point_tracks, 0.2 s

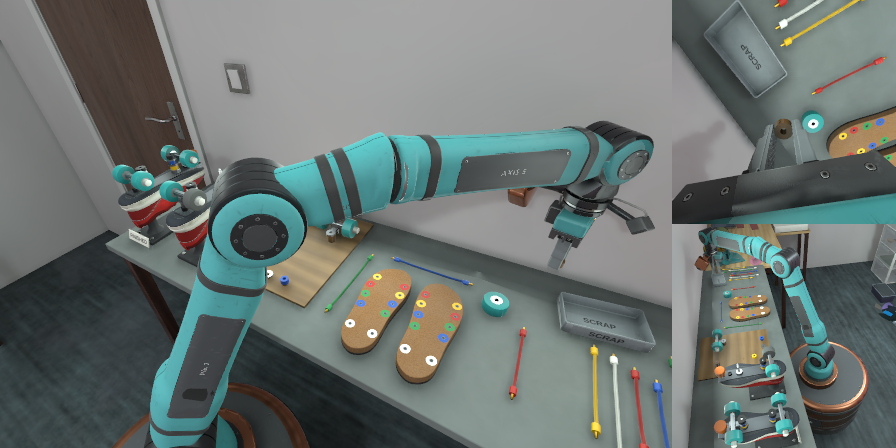R 440 68 653, 4 81 59, -71 44 -55, 23. Camera 1413, -5 -81 -59
0: (580.8, 206.8, 0.582)
1: (560.5, 252.1, 0.665)
2: (553.2, 262.8, 0.641)

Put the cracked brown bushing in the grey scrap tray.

0: (605.5, 232.7, 0.590)
1: (581.0, 277.6, 0.665)
2: (577.9, 282.8, 0.654)
